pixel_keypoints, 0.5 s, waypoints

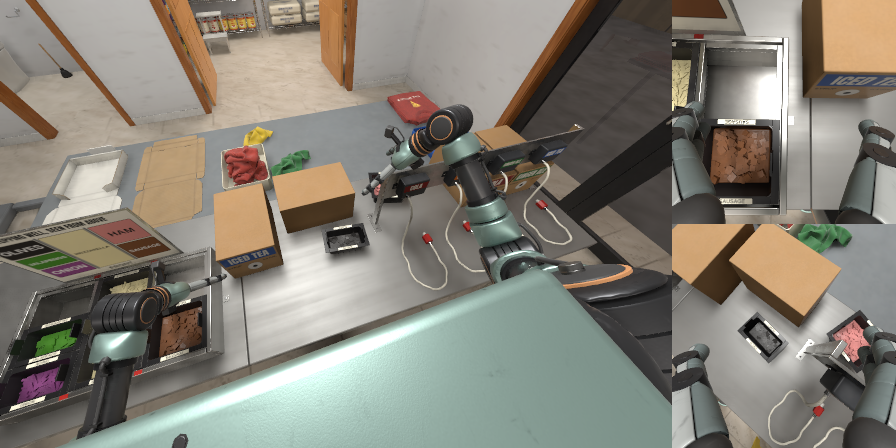R 126 -151 665, -47 23 85, 52 -71 48, 126, tips 0 -89 136, 12 88 137, -12 88 138. L -418 175 643, -15 6 99, 96 -23 16, 126, tips 0 90 137, 12 -88 137, -12 -88 138. Base. Camera 1689, 0 -55 -83

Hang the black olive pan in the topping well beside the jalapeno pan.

R571392500530446500551402500t500500500i500499501m500499500 L330604499381579499327600500i500500500m500500500 B507338493
